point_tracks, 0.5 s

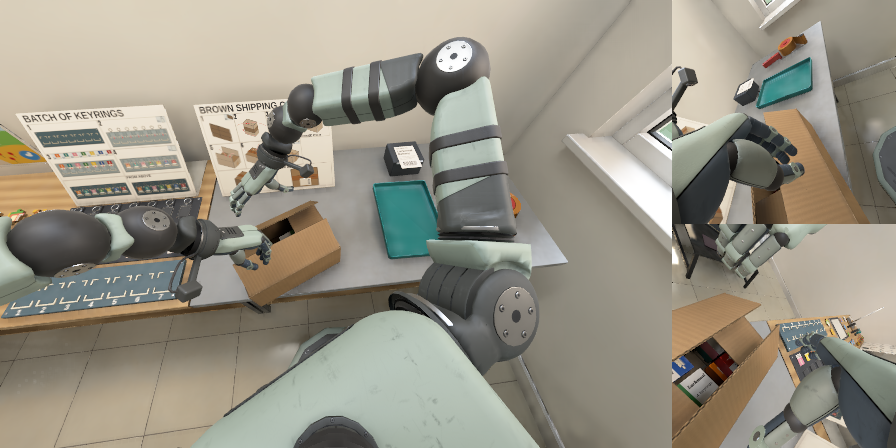R -175 -52 563, 0 52 86, -86 44 -27, 81, tips 12 -31 89, 18 110 90, 4 110 91, -11 111 87. L -158 79 461, 8 64 76, -76 54 -37, 9, tips 13 -29 105, 17 -50 106, 3 -50 105, -11 -50 102. Base. Head -32 58. Camera 662, 0 -52 -85
0: (249.5, 167.2, 0.460)
1: (283.6, 194.0, 0.576)
2: (246.0, 210.7, 0.549)
3: (0.012, -0.031, 0.089)
4: (0.018, 0.110, 0.090)
5: (0.004, 0.110, 0.091)
6: (-0.011, 0.111, 0.087)
10: (233.1, 224.1, 0.370)
11: (251.8, 265.7, 0.456)
12: (264.2, 257.2, 0.467)
13: (0.013, -0.029, 0.105)
14: (0.017, -0.050, 0.106)
15: (0.003, -0.050, 0.105)
16: (-0.011, -0.050, 0.102)
base: (0.000, 0.000, 0.000)
head: (-0.566, 1.020)

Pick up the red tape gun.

0: (249.7, 167.1, 0.461)
1: (283.7, 193.8, 0.577)
2: (246.2, 210.6, 0.550)
3: (0.012, -0.032, 0.089)
4: (0.018, 0.109, 0.090)
10: (233.3, 223.8, 0.371)
11: (251.9, 265.3, 0.457)
12: (264.3, 256.9, 0.467)
13: (0.013, -0.028, 0.105)
15: (0.003, -0.050, 0.106)
base: (0.012, -0.037, -0.136)
